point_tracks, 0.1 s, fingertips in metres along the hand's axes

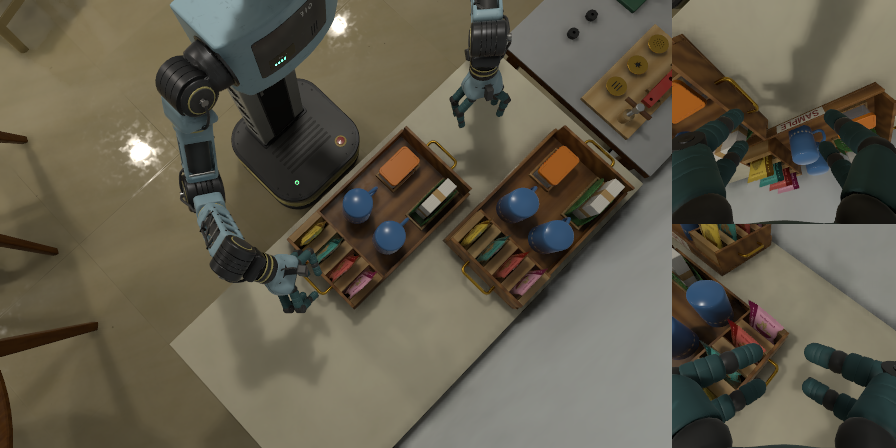R -45 136 1010, 68 33 66, -13 94 -33, 33, tips 19 -25 110, 19 24 109, -19 24 109, -19 -24 109. L 342 -270 1107, 19 44 88, 96 -27 -7, 77, tips 19 46 131, 19 -47 131, -19 -46 131, -19 46 131. Base. Camera 2021, -1 -15 -99
0: (272.8, 270.9, 0.931)
1: (316.3, 273.3, 1.019)
2: (312.9, 296.8, 1.002)
3 thumb: (0.019, -0.025, 0.110)
4 index: (0.019, 0.024, 0.109)
5 middle: (-0.019, 0.024, 0.109)
6 ring: (-0.019, -0.024, 0.109)
10: (481.8, 74.6, 1.001)
11: (496.9, 105.1, 1.103)
12: (457.5, 116.6, 1.110)
13 thumb: (0.019, 0.046, 0.131)
14 index: (0.019, -0.047, 0.131)
15 middle: (-0.019, -0.046, 0.131)
16 ring: (-0.019, 0.046, 0.131)
base: (0.000, 0.000, 0.000)

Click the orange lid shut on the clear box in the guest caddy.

0: (272.8, 271.0, 0.931)
1: (316.3, 273.4, 1.019)
2: (312.8, 296.9, 1.002)
3 thumb: (0.019, -0.024, 0.110)
5 middle: (-0.019, 0.025, 0.109)
6 ring: (-0.019, -0.025, 0.109)
10: (496.4, 60.9, 0.991)
11: (512.4, 90.2, 1.091)
12: (476.5, 109.5, 1.092)
14 index: (0.019, -0.046, 0.131)
